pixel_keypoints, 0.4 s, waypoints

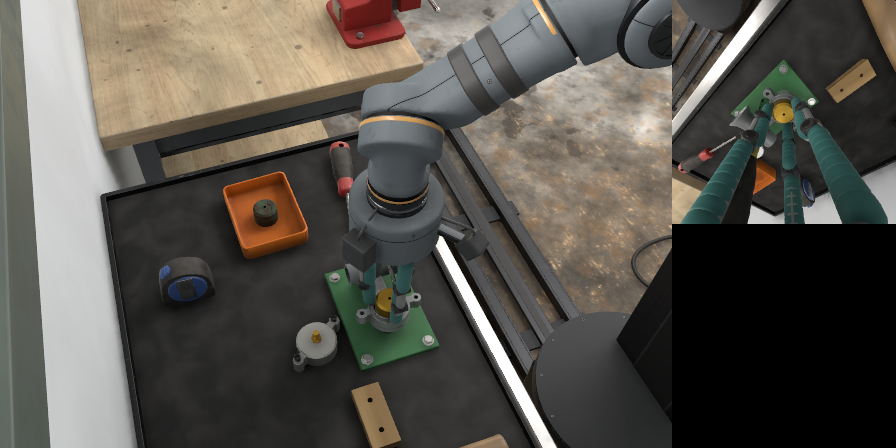R 68 93 865, 2 62 78, 31 74 -60, 34. Base. Camera 1775, -2 -62 -78

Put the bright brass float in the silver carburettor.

R556522500540568511565649489
